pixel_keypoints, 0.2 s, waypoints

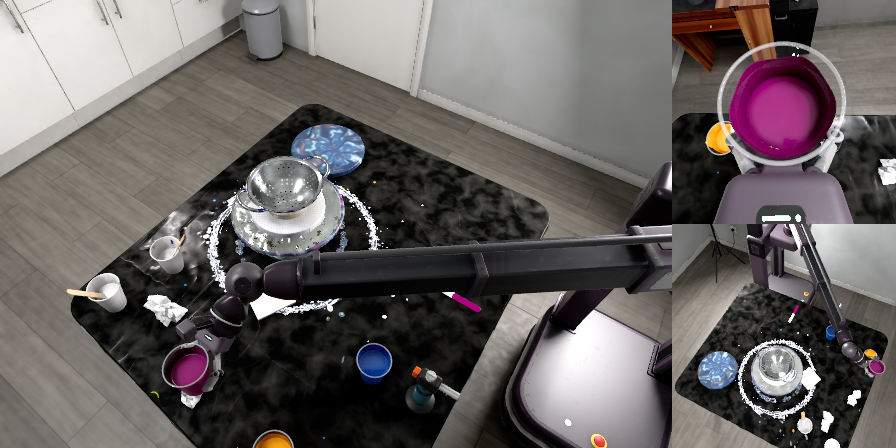R -259 276 806, -49 87 1, -81 -46 36, 60. Camera 1058, 0 -62 -79

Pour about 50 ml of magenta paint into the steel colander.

R386630472368737476340700474
